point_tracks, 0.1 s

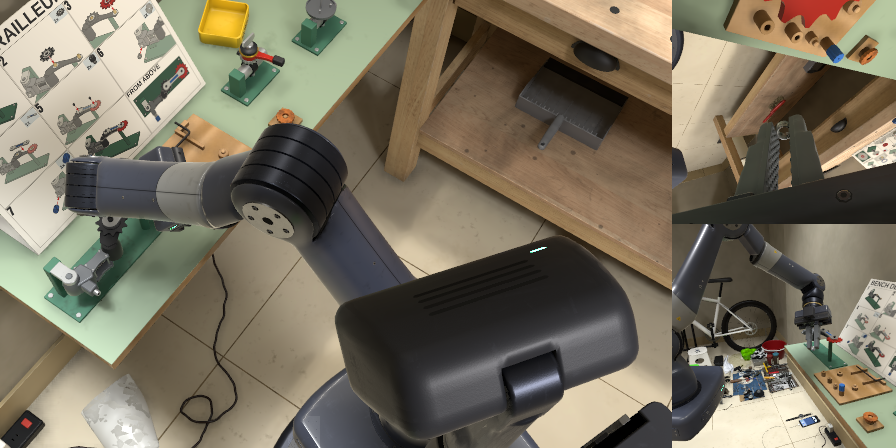R -177 -49 1198, 58 0 81, -28 -94 20, 12. Base. Camera 1147, 6 -49 -87
0: (155.5, 187.7, 1.101)
1: (219.5, 200.2, 1.195)
2: (214.1, 180.4, 1.201)
base: (0.000, 0.000, 0.000)

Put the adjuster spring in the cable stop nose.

0: (146.8, 233.4, 1.089)
1: (214.5, 216.5, 1.177)
2: (203.7, 201.3, 1.182)
